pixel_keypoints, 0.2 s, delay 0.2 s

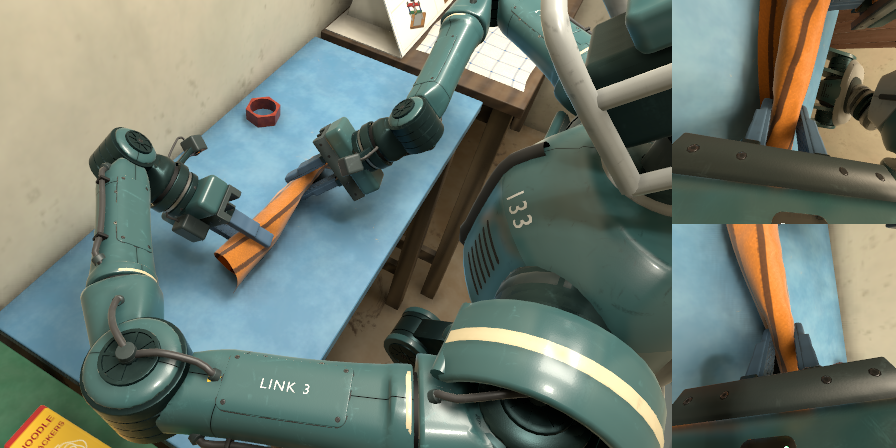R -57 -62 832, -80 35 49, -55 -75 -36, 24. L -115 22 757, 69 48 54, 67 -15 -72, 30. Base. Camera 654, 8 -63 -77

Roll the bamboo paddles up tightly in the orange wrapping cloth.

R526393500469451498457428503 L349459500434517489406527511
